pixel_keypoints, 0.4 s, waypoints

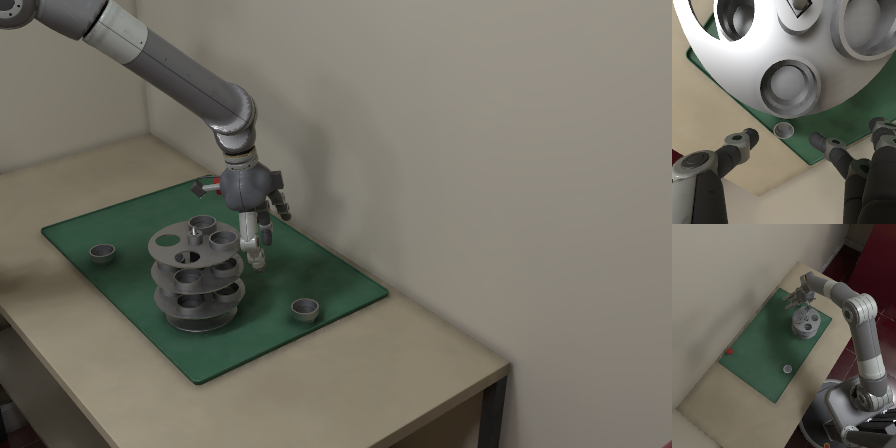R -138 44 1619, 16 86 48, 9 -50 86, 67, tips 0 -46 176, 30 113 166, 0 44 178, -30 113 166. Base. Camera 999, 0 -87 -49

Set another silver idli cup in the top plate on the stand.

R467523527470623528465582529t500499500i500512490m500500500r500512491 B500500500
